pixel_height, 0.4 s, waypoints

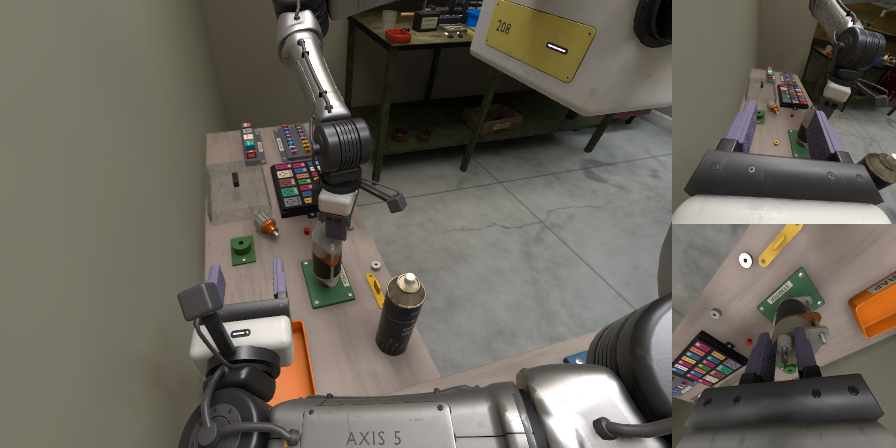R 16 427 443, 0 100 0, -24 0 -97, 26. L -98 323 241, -15 0 99, 99 0 15, 62. Base. Camera 591, 2 69 73, 100 -3 0

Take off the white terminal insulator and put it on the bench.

R338227161500500500500 L248278268
